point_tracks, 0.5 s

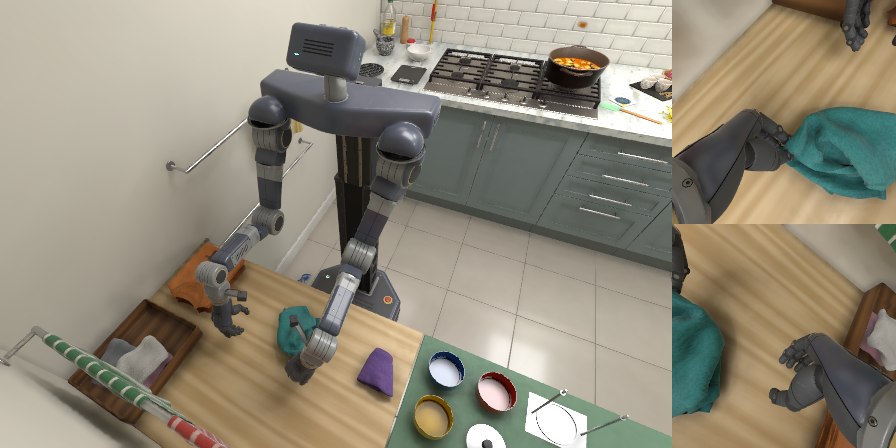R -308 320 1120, 35 33 87, -33 92 -22, 42, tips 15 19 125, 21 75 126, 4 75 125, -13 76 122, -27 78 109. L -101 424 1051, 15 26 95, 76 -65 6, 0, tips 15 -41 125, 26 -53 126, 3 -51 126, -13 -47 121, -28 -49 109. Base. Camera 1899, -6 -66 -75
0: (218.2, 316.6, 1.015)
1: (245.5, 310.9, 1.126)
2: (238.3, 329.2, 1.113)
3: (0.015, 0.019, 0.125)
4: (0.021, 0.075, 0.126)
5: (0.004, 0.075, 0.125)
6: (-0.013, 0.076, 0.122)
7: (-0.027, 0.078, 0.109)
10: (291.9, 364.9, 0.937)
11: (304.9, 357.6, 1.051)
12: (300.0, 361.9, 1.050)
13: (0.015, -0.041, 0.125)
14: (0.026, -0.053, 0.126)
15: (0.003, -0.051, 0.126)
16: (-0.013, -0.047, 0.121)
17: (-0.028, -0.049, 0.109)
base: (0.000, 0.000, 0.000)

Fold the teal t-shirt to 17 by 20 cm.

0: (222.2, 319.2, 1.008)
1: (250.5, 313.9, 1.118)
2: (243.6, 332.7, 1.103)
10: (293.2, 367.0, 0.935)
11: (305.0, 357.8, 1.051)
12: (299.9, 362.0, 1.050)
13: (0.018, -0.073, 0.110)
14: (0.020, -0.037, 0.119)
15: (0.005, -0.041, 0.121)
17: (-0.028, -0.050, 0.109)
